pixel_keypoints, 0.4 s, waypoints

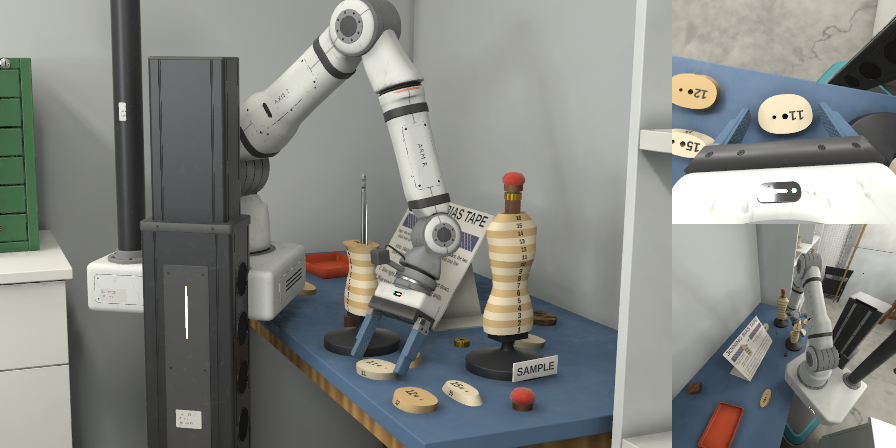R 70 218 1553, -43 89 -18, -61 -14 78, 97. Base. Camera 495, 1 -99 -17

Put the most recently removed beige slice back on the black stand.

R573603501558713511528695491 B500500500
